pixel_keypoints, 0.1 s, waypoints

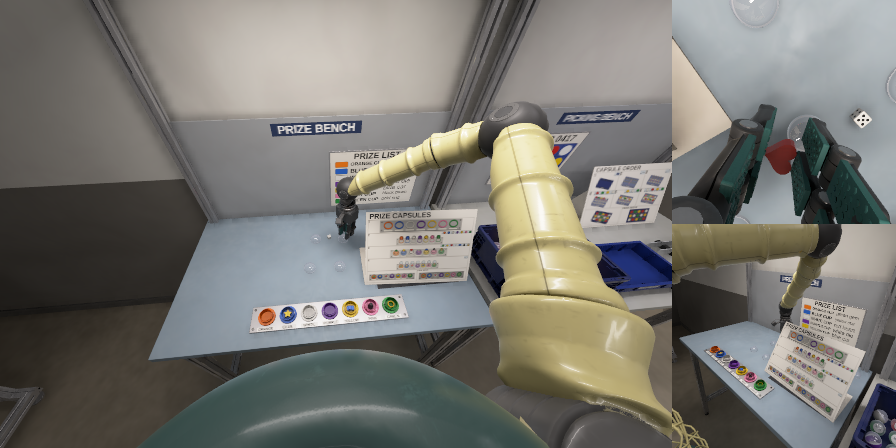R 46 33 986, 1 70 71, -71 -50 49, 25. Base. Camera 826, 0 -70 -71

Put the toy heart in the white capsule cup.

R495507420498541427494533426 B500500501
